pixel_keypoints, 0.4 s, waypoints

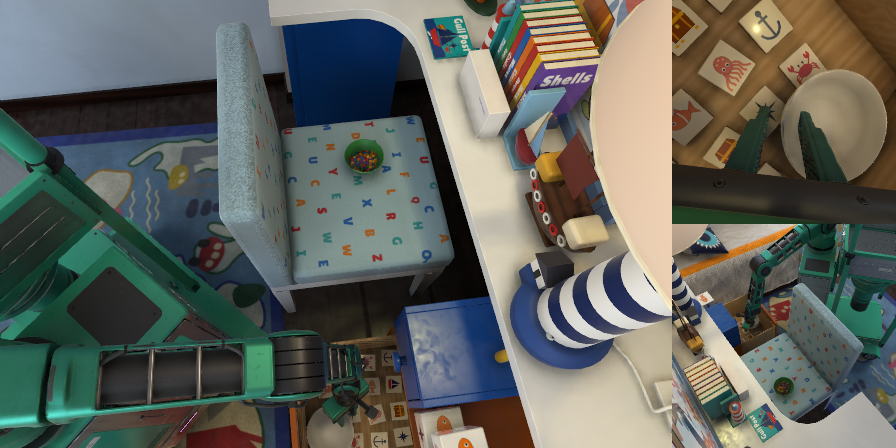R 31 562 1249, 3 67 74, -75 50 -43, 36. Camera 1544, -1 -40 -92

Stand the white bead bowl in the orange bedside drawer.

R509759486517772487502793487
